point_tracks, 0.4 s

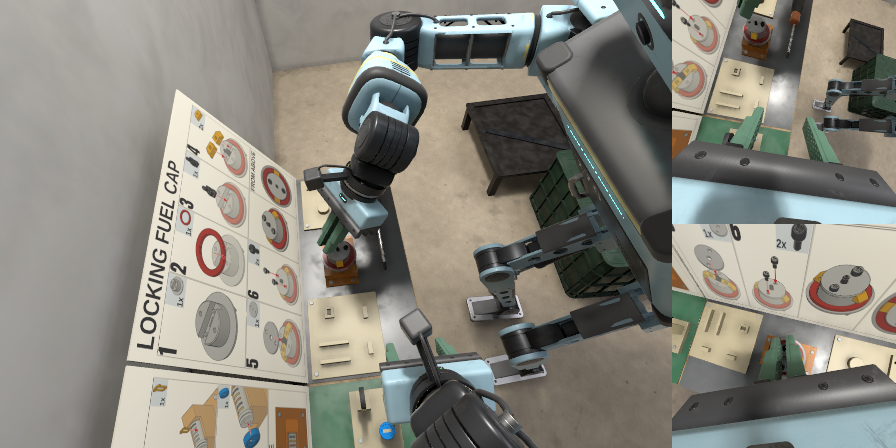R -14 33 648, -40 70 59, -54 -70 47, 8. L 107 169 502, 1 -6 100, 99 -12 -2, 56. Base. Camera 649, -7 -52 -85
0: (357.3, 189.3, 0.577)
1: (331.0, 247.9, 0.641)
2: (322.5, 236.2, 0.654)
10: (439.5, 397.1, 0.382)
11: (443.8, 346.6, 0.501)
12: (387.1, 353.1, 0.503)
base: (0.000, 0.000, 0.000)

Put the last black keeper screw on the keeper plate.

0: (357.1, 193.3, 0.587)
1: (330.1, 248.9, 0.653)
2: (324.1, 240.6, 0.662)
10: (439.4, 397.1, 0.382)
11: (443.8, 346.6, 0.501)
12: (387.1, 353.1, 0.503)
